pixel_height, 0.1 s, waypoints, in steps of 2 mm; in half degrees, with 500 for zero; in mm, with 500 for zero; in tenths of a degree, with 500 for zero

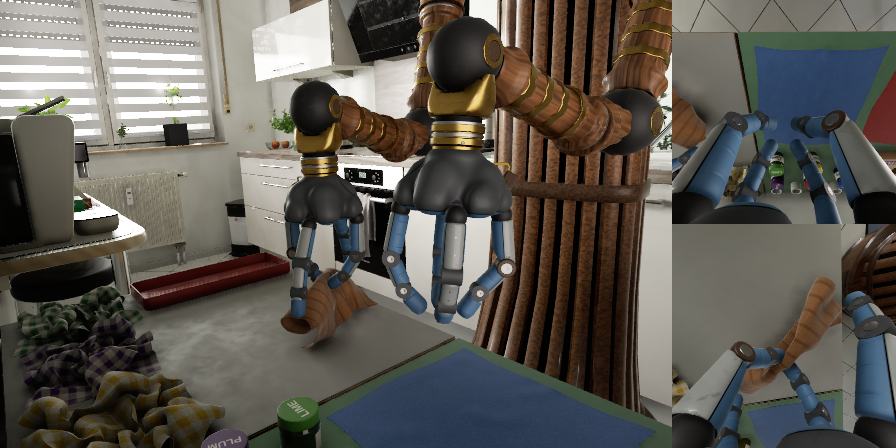R -29 260 731, 1 100 0, 94 0 -35, 1, tips 0 -11 175, 116 0 177, -1 10 173, -116 0 176. L 116 216 515, -11 99 -8, 98 10 -15, 34, tips 0 27 179, 27 0 179, 0 -27 179, -26 0 179. Base. Camera 1100, -1 22 98, 100 5 0

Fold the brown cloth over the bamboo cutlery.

R327280420500492500499t500505497i500500500m501494497r500500500 L440301441500500500501t500500500i501500500m499500500r500500500 B501500500
